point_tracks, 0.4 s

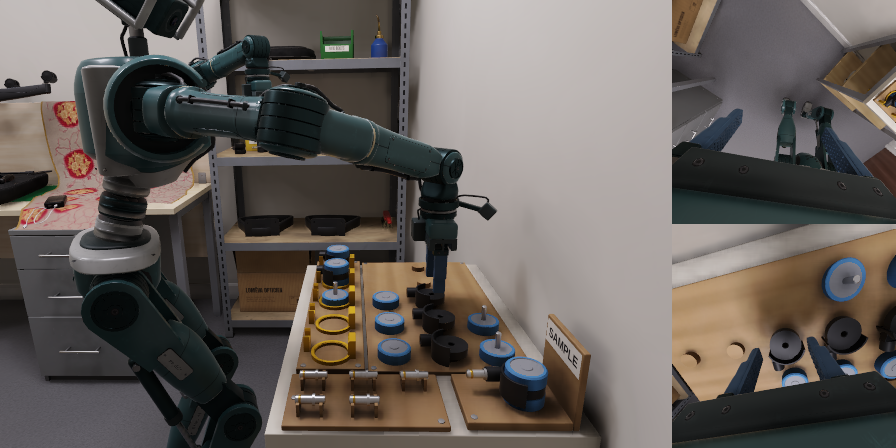R 183 100 842, 2 96 29, -2 29 -96, 63. L -214 -282 1299, 2 96 28, 39 25 -89, 110. Base. Camera 387, -2 -96 -28
0: (437.1, 214.6, 0.808)
1: (430.2, 268.5, 0.882)
2: (438.4, 286.4, 0.803)
10: (257.3, 80.3, 1.266)
11: (265.9, 125.7, 1.241)
12: (254.7, 123.1, 1.356)
base: (0.000, 0.000, 0.000)

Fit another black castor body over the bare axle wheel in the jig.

0: (437.2, 221.1, 0.810)
1: (430.3, 274.4, 0.884)
2: (438.5, 292.8, 0.805)
10: (257.3, 80.4, 1.266)
11: (265.8, 125.7, 1.241)
12: (254.7, 123.2, 1.356)
